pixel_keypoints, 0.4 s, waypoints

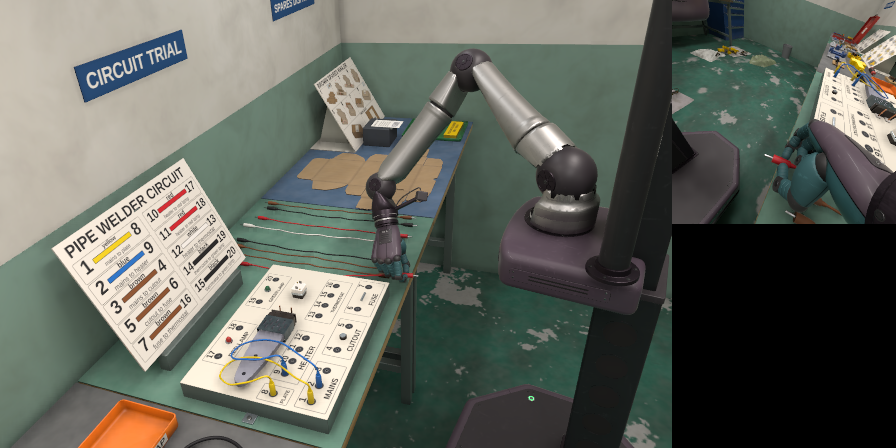R 172 135 1326, 39 85 37, -29 49 -82, 0, tips 18 35 106, 19 55 108, 7 44 65, -10 42 58, -21 41 52. Base. Camera 1591, -7 -86 -50

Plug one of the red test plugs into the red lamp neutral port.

R553506490569564495566573490t501503499i500497498m500499500r500500500l500499500 B500500500
